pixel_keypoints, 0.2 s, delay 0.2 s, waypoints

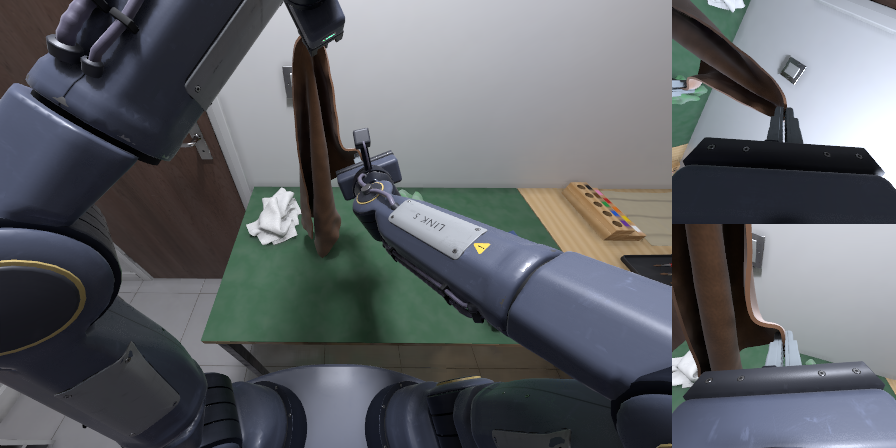R 55 -145 541, -6 -57 82, 93 -33 -16, 3. L -45 -293 374, -9 -26 96, -48 -84 -27, 3. Base. Head 0 49. Camera 1462, 0 -66 -75

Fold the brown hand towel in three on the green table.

R540429484526398487533393487 L461136498463203501469222497 B500500500
